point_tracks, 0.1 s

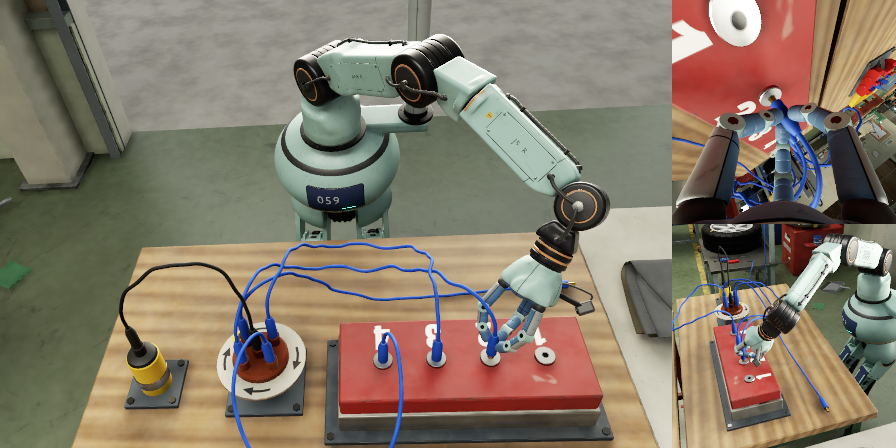R 262 188 949, -44 85 29, -61 -5 -79, 9, tips 0 -10 144, 13 6 145, -13 6 145. Base. Camera 960, -7 -72 -69
0: (534.8, 277.2, 0.915)
1: (499.1, 337.2, 0.961)
2: (492.0, 339.2, 0.937)
3: (0.000, -0.010, 0.144)
4: (0.013, 0.006, 0.145)
5: (-0.013, 0.006, 0.145)
base: (0.000, 0.000, 0.000)

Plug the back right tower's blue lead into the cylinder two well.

0: (535.2, 278.3, 0.917)
1: (498.4, 338.1, 0.960)
2: (493.6, 339.6, 0.944)
3: (0.000, -0.009, 0.143)
4: (-0.008, 0.001, 0.133)
5: (0.010, 0.003, 0.132)
